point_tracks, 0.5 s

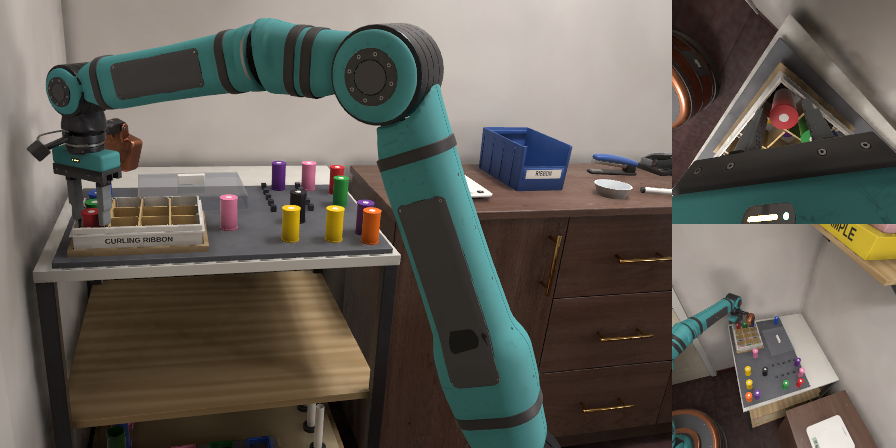R -438 -16 1114, -6 93 35, -92 -19 35, 50. Camera 481, 6 -93 -35
0: (84.6, 148.6, 1.071)
1: (105.7, 217.6, 1.101)
2: (75.2, 210.5, 1.126)

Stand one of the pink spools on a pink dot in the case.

0: (98.8, 119.6, 1.068)
1: (119.5, 189.6, 1.098)
2: (88.6, 183.0, 1.123)
